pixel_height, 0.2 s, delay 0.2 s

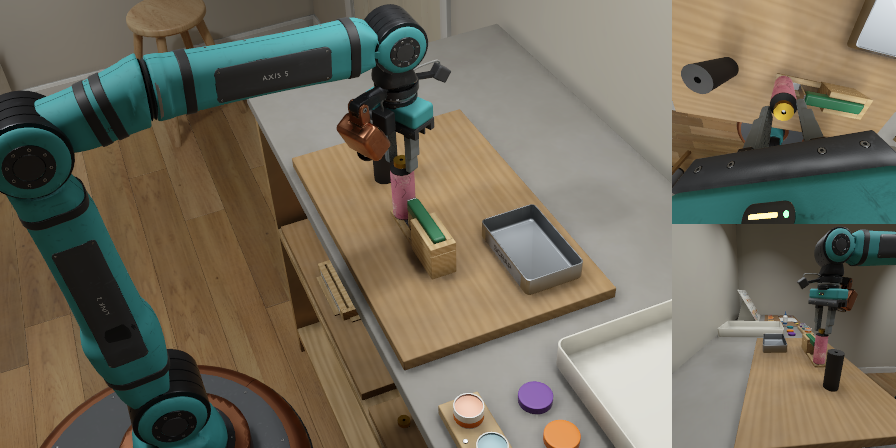R 20 882 1169, 0 100 0, 70 0 -71, 35. Camera 1033, -7 65 75, 99 10 0

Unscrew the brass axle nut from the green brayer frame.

R400158151500500500465
